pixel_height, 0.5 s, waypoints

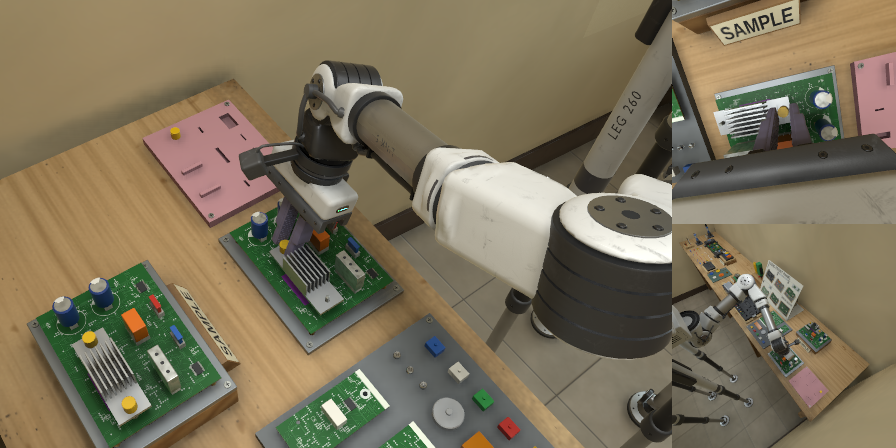R -13 707 496, -25 95 -19, -61 0 79, 17. Base. Camera 758, 5 80 60, 100 -7 0

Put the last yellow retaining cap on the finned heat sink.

R278210092500500501500 B500500500
